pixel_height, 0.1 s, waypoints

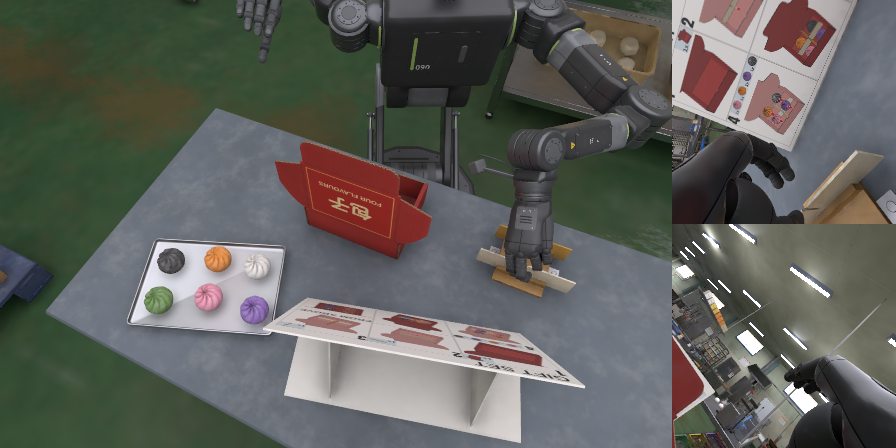R -155 504 687, -16 47 -87, 24 -84 -49, 96, tips 15 -12 123, 21 106 124, 4 106 125, -13 107 122, -28 104 102. L 324 778 374, 38 91 -19, 45 0 89, 30, tips 15 -25 124, 24 -69 125, 6 -70 125, -10 -40 66, -22 -39 59. Base. Camera 857, -4 85 52, 100 5 0

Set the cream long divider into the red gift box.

R259043350501504495500 L525262079500500501499t500501500i500500500m500500500r500500500l501500500 B500500500
